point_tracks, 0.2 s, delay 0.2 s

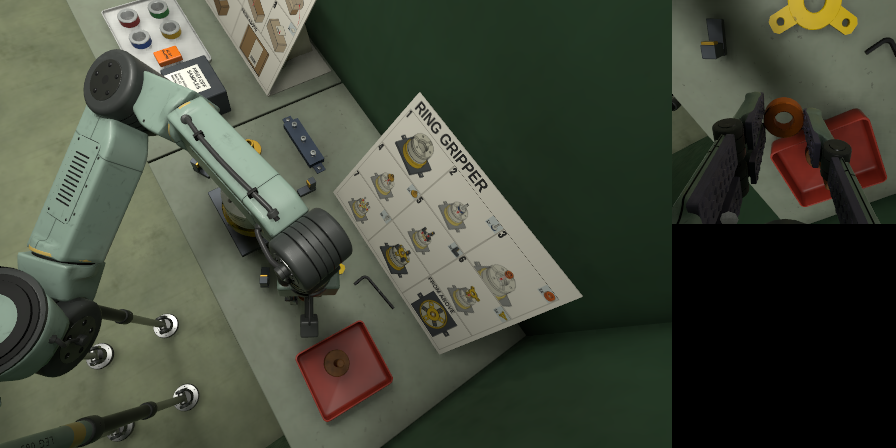R -51 115 619, -10 36 93, 99 -1 11, 30. Base. Camera 760, 11 -35 -93
0: (307.0, 273.7, 0.508)
1: (290.8, 289.7, 0.616)
2: (319.7, 288.9, 0.622)
base: (0.000, 0.000, 0.000)

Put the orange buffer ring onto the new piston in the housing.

0: (271.2, 202.8, 0.521)
1: (269.6, 230.2, 0.631)
2: (281.1, 230.2, 0.634)
